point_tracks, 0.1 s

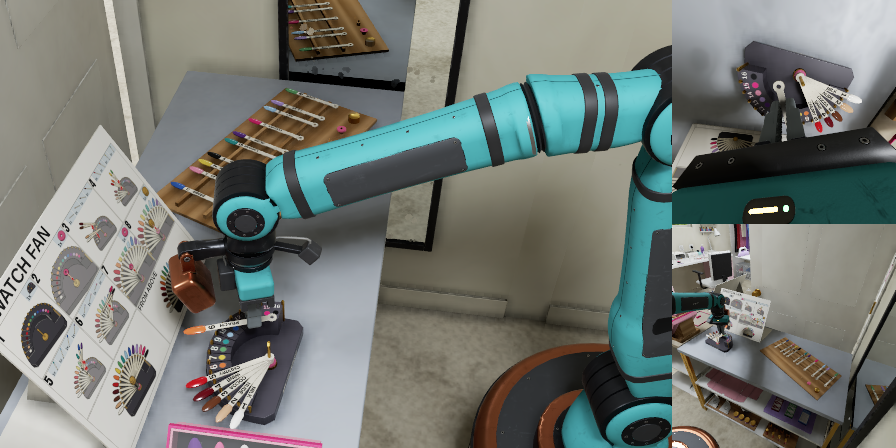R -123 136 1159, -3 74 67, 25 65 -72, 8. Camera 1729, 3 -75 -66
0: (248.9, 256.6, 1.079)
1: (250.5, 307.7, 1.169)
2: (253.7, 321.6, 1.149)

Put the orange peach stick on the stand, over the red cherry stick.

0: (244.6, 275.6, 1.060)
1: (247.2, 328.6, 1.146)
2: (249.6, 338.9, 1.132)
